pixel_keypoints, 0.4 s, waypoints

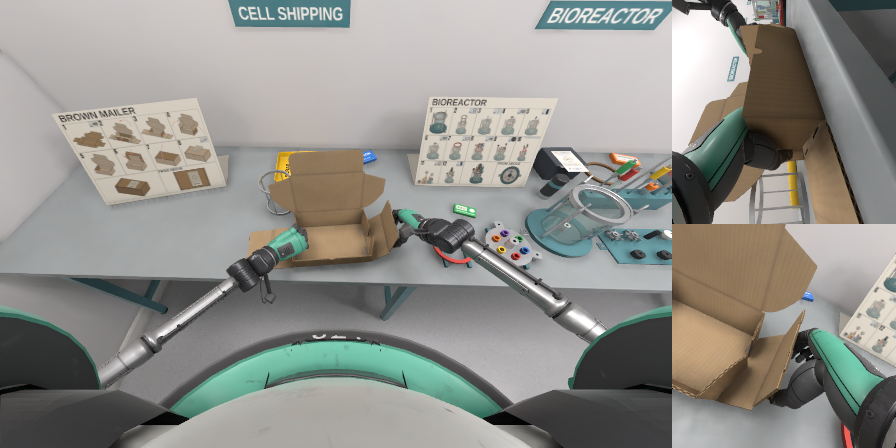R 170 29 691, -32 48 81, -10 -87 48, 60, tips 16 9 124, 24 83 125, 4 84 125, -13 85 121, -27 87 109. L -116 32 706, -1 -39 92, -96 26 10, 0, tips 12 -36 125, 17 -49 125, 6 -45 63, -10 -43 56, -22 -42 51. Base. Head 0 54. Camera 638, 0 -57 -82

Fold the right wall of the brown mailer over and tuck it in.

R581480519563530509555498514t499500500i499501500m500500500r500500500l500500500 L455544509458517509466513507t504483495i502513495m500500500r500501500l500500500
